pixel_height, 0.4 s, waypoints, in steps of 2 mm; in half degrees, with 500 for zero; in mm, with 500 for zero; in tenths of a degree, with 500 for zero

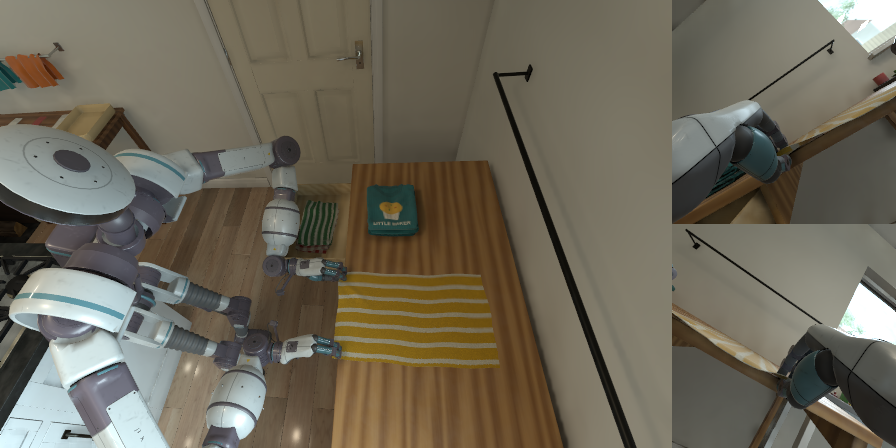R -137 1103 284, 79 61 -6, 61 -79 -5, 2, tips 22 51 150, 29 73 154, 6 74 153. L -114 1103 550, 80 60 -7, -60 80 5, 0, tips 23 -53 150, 29 -73 153, 6 -73 153. Base. Camera 1886, -10 81 58, 99 12 0

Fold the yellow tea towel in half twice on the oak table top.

R333350390500500501516t499485504i500502501m500501501 L340277390500500501502t499504502i500502500m500500501 B500500500
